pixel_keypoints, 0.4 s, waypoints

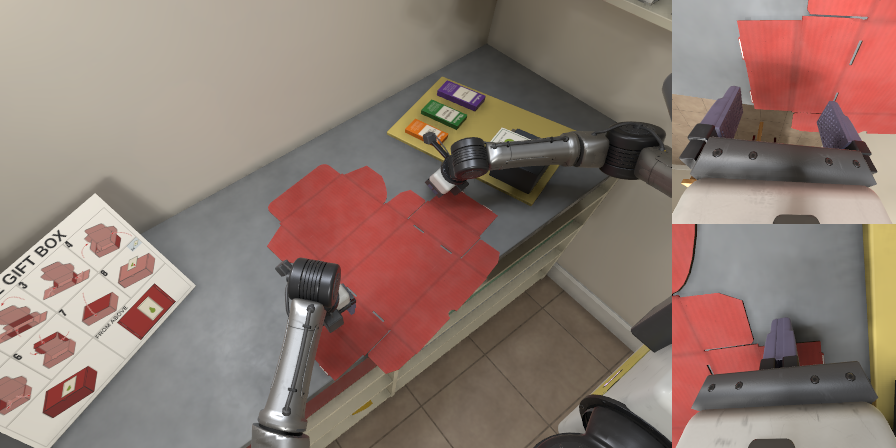R 256 -97 1072, -20 26 94, 72 -61 32, 0. L -20 190 824, 8 55 83, 82 -52 26, 94. Base. Camera 880, -8 -55 -83

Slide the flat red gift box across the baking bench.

R632432481606460484612453484 L482606500512618500465667500 B500500500
